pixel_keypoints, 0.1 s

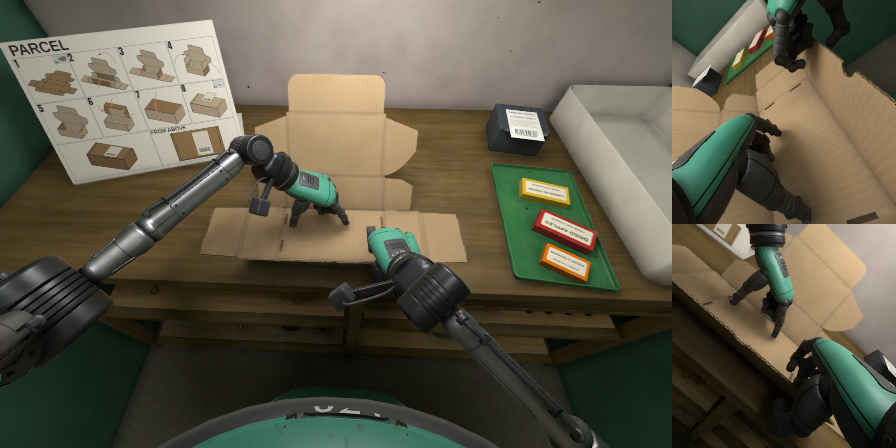R 72 77 557, -4 44 90, -14 -89 43, 25, tips 17 19 107, 17 74 108, 6 44 74, -10 40 66, -22 39 59. L -34 -4 651, 1 57 82, -100 4 -1, 71, tips 15 13 123, 15 -103 124, 6 -44 75, -10 -40 66, -21 -39 60. Base. Head 3 50. Camera 540, 0 -58 -81

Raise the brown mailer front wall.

R550521503540574504535545500t500500500i500500500m500500499r500500500l501500499 L480447515466502512500500512t499489502i502511503m500500501r500500500l500500500 B500500500
